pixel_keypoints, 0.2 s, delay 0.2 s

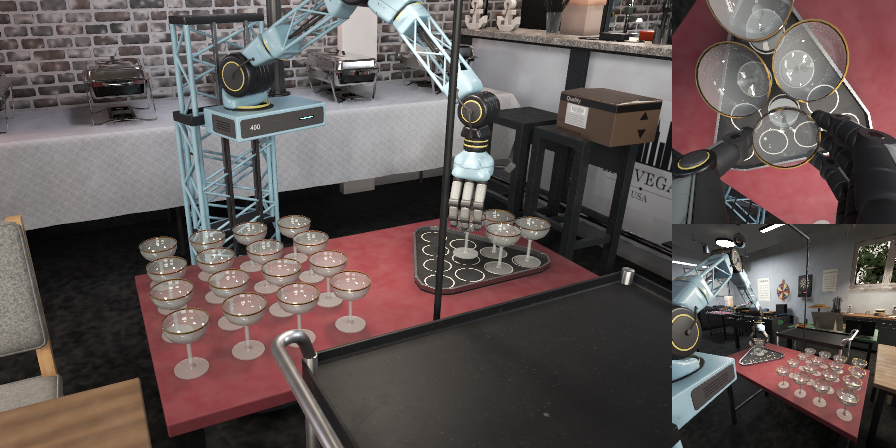R 353 -25 1481, 0 93 37, -38 34 -86, 80, tips 0 -49 176, 30 44 178, 0 54 178, -30 45 178. Base. Camera 689, -1 -92 -39

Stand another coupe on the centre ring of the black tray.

R636428505634485499629501508t500509499i500495499m500494500r500496500
